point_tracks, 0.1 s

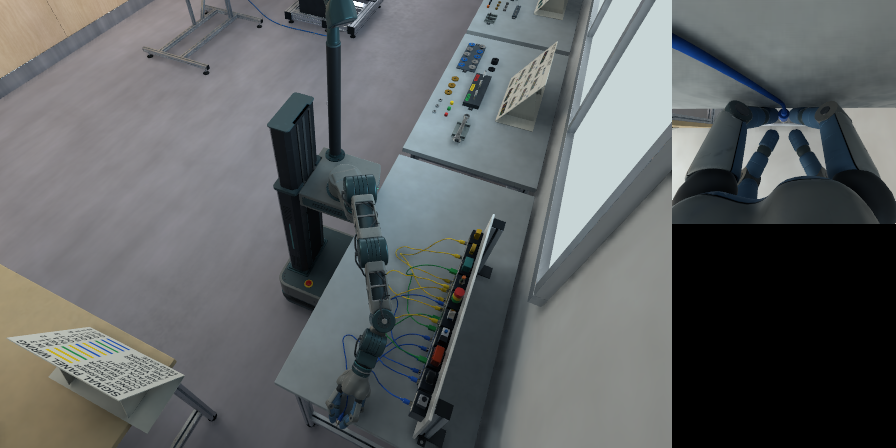R 13 604 1242, -39 92 7, 41 24 -88, 27, tips 0 -23 158, 22 0 158, 0 23 157, -23 0 157. Base. Camera 1385, -1 -59 -81
0: (354.1, 382.7, 1.235)
1: (336.0, 412.3, 1.263)
2: (342.4, 422.2, 1.222)
3: (0.000, -0.023, 0.158)
4: (0.022, 0.000, 0.158)
5: (0.000, 0.023, 0.157)
6: (-0.023, 0.000, 0.157)
base: (0.000, 0.000, 0.000)

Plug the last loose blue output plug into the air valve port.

0: (354.5, 382.4, 1.238)
1: (337.0, 412.8, 1.263)
2: (342.2, 420.9, 1.229)
3: (0.000, -0.018, 0.158)
4: (0.017, 0.000, 0.158)
5: (0.000, 0.018, 0.157)
6: (-0.019, 0.000, 0.157)
